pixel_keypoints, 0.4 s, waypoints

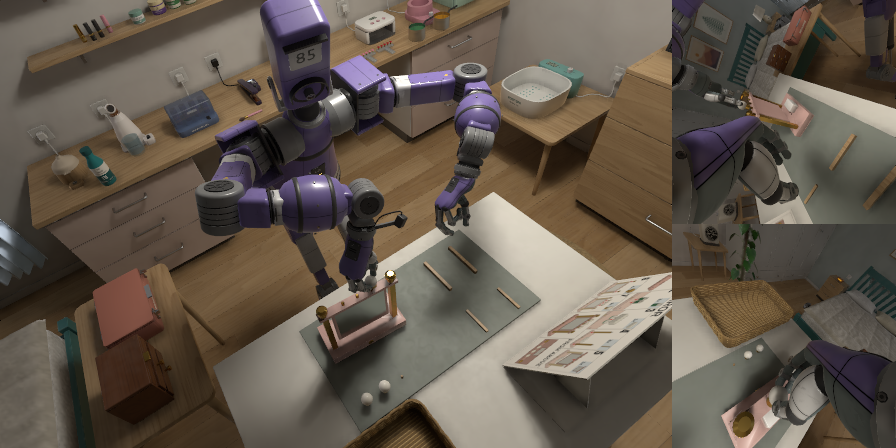R 79 131 953, 33 49 81, -53 80 -27, 18, tips 15 31 124, 24 63 125, 6 64 125, -10 43 56. L 323 5 1065, 37 85 38, 89 -44 10, 34, tips 15 -22 125, 24 -71 126, 7 -71 125, -10 -40 66. Base. Camera 1087, -15 -64 -75

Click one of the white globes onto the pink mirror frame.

R518545491534571490529583494t502517495i499492497m500492496r500500500 L607442500627496500611507500t500500500i500500500r500499500 B500500500
